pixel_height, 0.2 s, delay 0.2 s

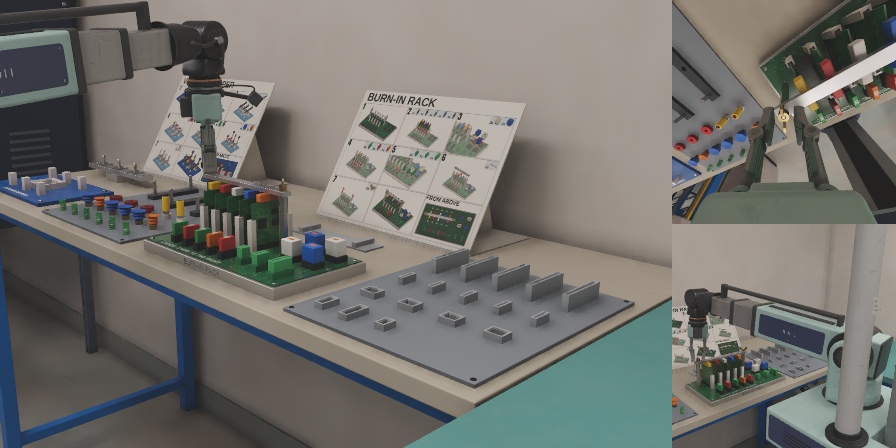R -239 247 1423, 1 100 3, 23 3 -97, 25. Base. Camera 390, 0 25 97, 100 0 0

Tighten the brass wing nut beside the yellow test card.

R208151166497500502475 B500500500
